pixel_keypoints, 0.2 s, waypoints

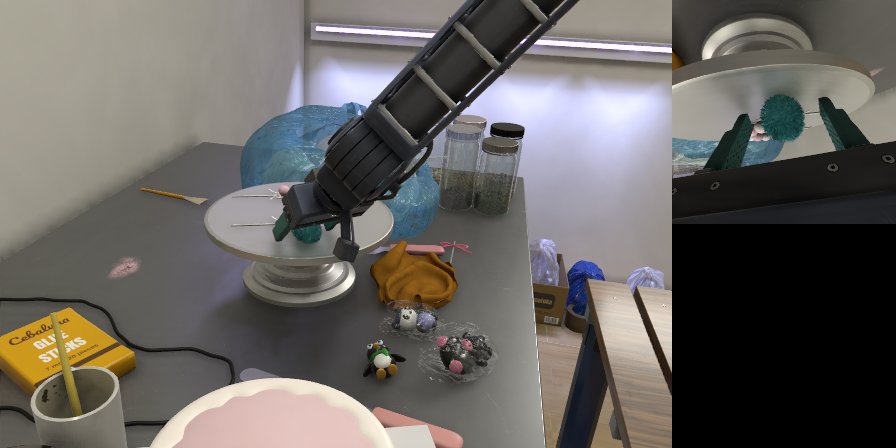R -47 5 876, -38 37 85, -87 18 -46, 74. Camera 510, 3 -91 -42

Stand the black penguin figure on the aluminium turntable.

R501445486494489484447503491
